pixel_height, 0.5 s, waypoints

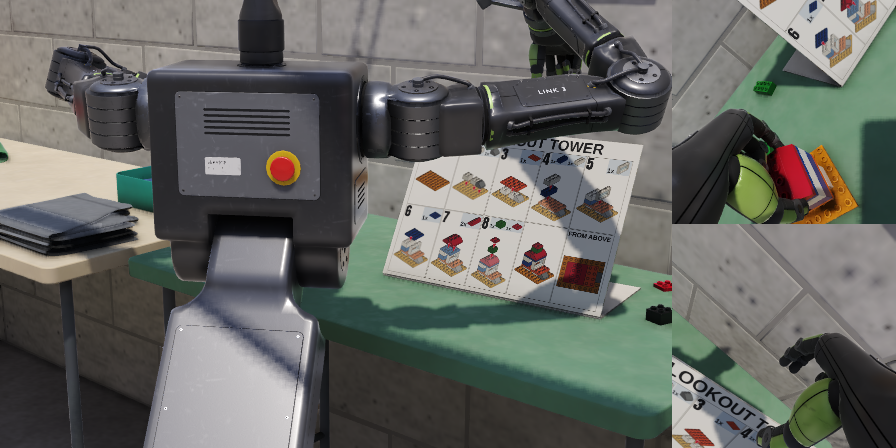R 369 230 1771, 0 100 1, 54 -1 84, 73, tips 15 3 125, 23 91 125, 6 91 125, -10 41 66, -22 39 59. L -79 471 1826, -1 100 3, -87 1 -49, 39, tips 15 -9 124, 13 -80 125, 6 -45 63, -10 -43 56, -22 -42 51. Base. Camera 564, 0 25 97, 100 1 0

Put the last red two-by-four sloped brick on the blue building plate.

R545095334500500500501t500500500i500500500m500500500r500500499l500500500 L294222090500500499485t504460491i506538489m500500500r500500500l501500499 B500500500
